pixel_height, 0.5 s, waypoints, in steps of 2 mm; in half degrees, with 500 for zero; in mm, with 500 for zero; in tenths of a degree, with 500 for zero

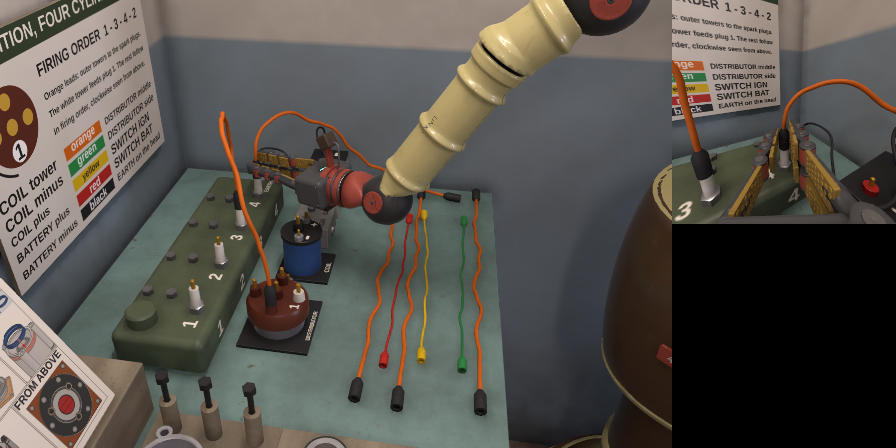R -140 540 1004, -79 11 61, 61 -3 79, 16. Base. Camera 1471, 0 55 83, 100 0 0

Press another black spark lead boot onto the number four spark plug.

R261167465500500500515 B500500500
